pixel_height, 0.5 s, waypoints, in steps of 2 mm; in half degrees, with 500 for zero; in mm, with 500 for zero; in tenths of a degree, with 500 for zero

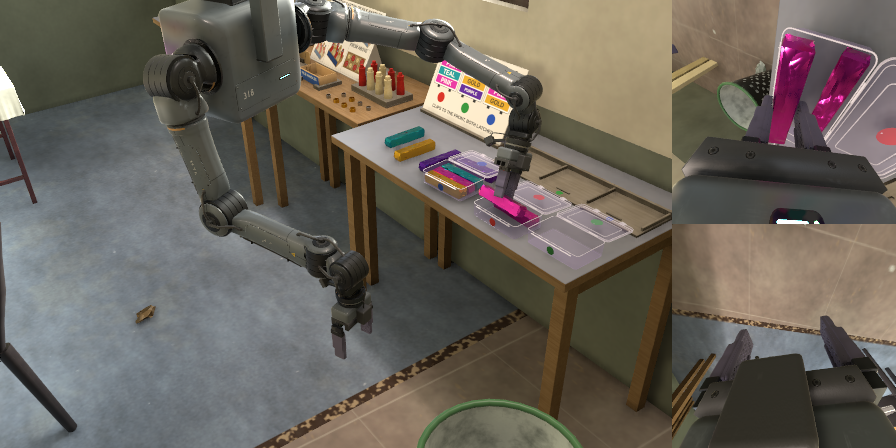R -30 1106 1210, 0 100 0, -61 0 -80, 94. L 402 966 1616, -28 88 -37, 76 44 47, 31. Base. Camera 1857, -4 54 84, 100 6 0

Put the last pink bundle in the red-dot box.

R353339376 L502208423500499499497 B500500500
